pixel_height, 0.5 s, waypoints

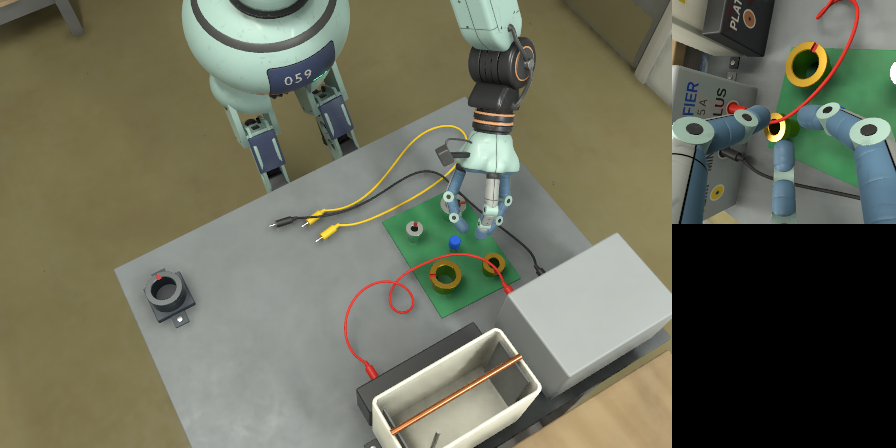R 175 932 504, -12 69 -71, -9 70 70, 26, tips 0 -21 147, 18 10 147, -19 11 147. Base. Camera 1028, -4 87 48, 100 5 0

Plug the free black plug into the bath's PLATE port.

R398207090503566491499i500500500m500500500 B500500500
